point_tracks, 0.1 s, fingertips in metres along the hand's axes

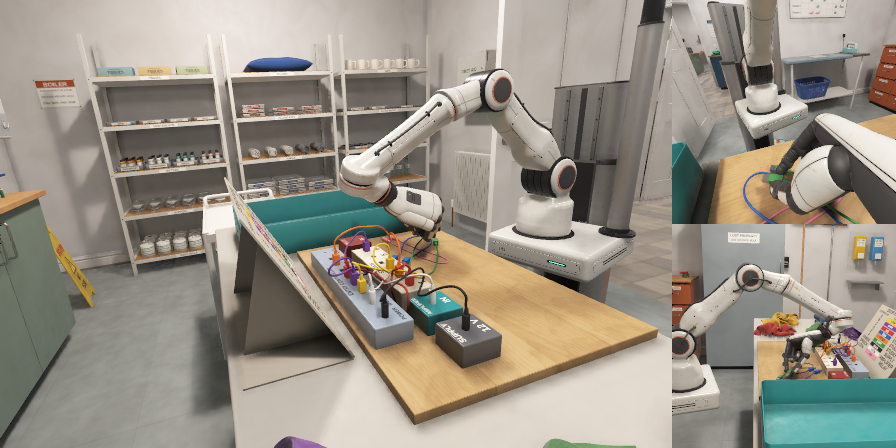R 242 16 1015, 23 57 79, 96 -2 -26, 0, tips 22 49 177, 23 79 178, 9 62 94, -14 58 83, -30 58 75. Base. Camera 388, -6 -96 -29
0: (419.5, 202.2, 0.921)
1: (417.7, 228.8, 1.018)
2: (425.1, 228.7, 1.013)
3 thumb: (0.022, 0.049, 0.177)
4 index: (0.023, 0.079, 0.178)
5 middle: (0.009, 0.062, 0.094)
6 ring: (-0.014, 0.058, 0.083)
7 little: (-0.030, 0.058, 0.075)
base: (0.000, 0.000, 0.000)

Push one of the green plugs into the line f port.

0: (419.4, 201.5, 0.920)
1: (417.7, 228.0, 1.017)
2: (425.2, 227.9, 1.012)
3 thumb: (0.022, 0.058, 0.174)
4 index: (0.024, 0.071, 0.175)
5 middle: (0.009, 0.063, 0.091)
6 ring: (-0.015, 0.059, 0.081)
7 little: (-0.030, 0.059, 0.072)
